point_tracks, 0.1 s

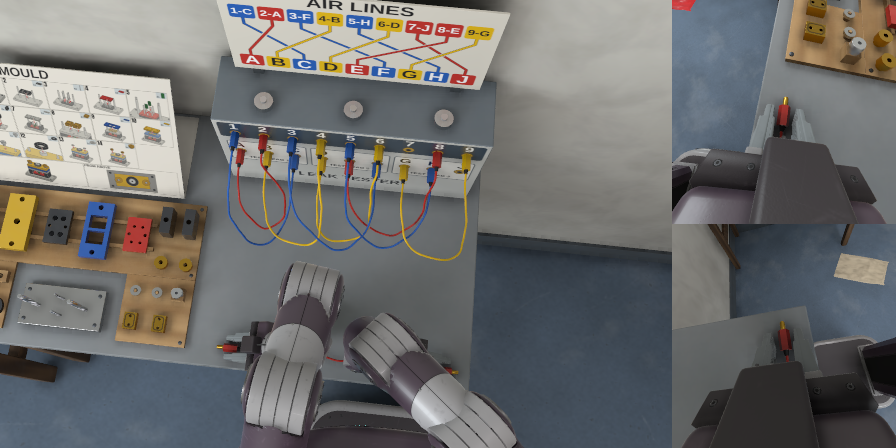R 210 292 1444, 73 27 63, -11 95 -28, 27. L -206 251 1457, -72 12 68, 11 -95 28, 27. Base. Camera 1487, 0 -28 -96
0: (399.9, 360.0, 1.368)
1: (440.9, 357.1, 1.451)
2: (439.3, 381.0, 1.437)
10: (272.1, 346.9, 1.375)
11: (234.6, 335.4, 1.464)
12: (231.2, 358.9, 1.451)
base: (0.000, 0.000, 0.000)

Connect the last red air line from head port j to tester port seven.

0: (399.6, 360.0, 1.368)
1: (440.1, 363.9, 1.446)
2: (439.4, 374.2, 1.441)
10: (272.4, 346.5, 1.376)
11: (233.8, 342.1, 1.460)
12: (232.4, 352.2, 1.455)
